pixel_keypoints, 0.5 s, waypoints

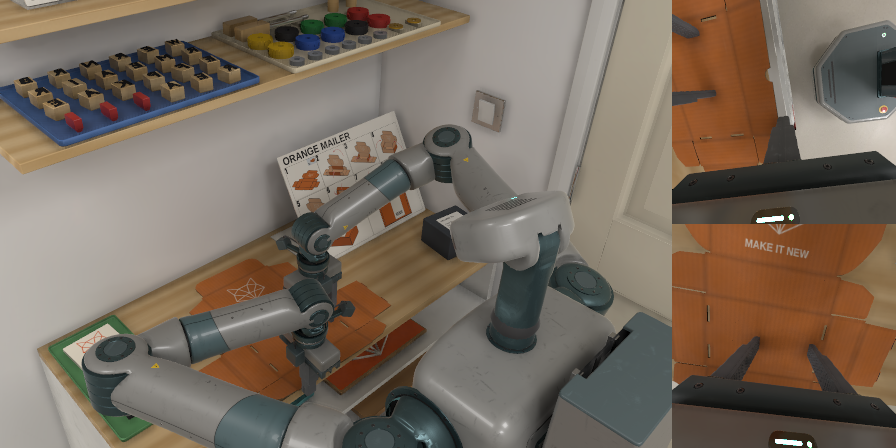R -53 231 1487, -2 82 57, 73 -38 57, 89. L -55 334 1340, -3 74 67, 67 51 -54, 0. Base. Camera 1055, 2 -82 -57

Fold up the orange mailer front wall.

R476598506458675504495640507 L465660491468718494460705496
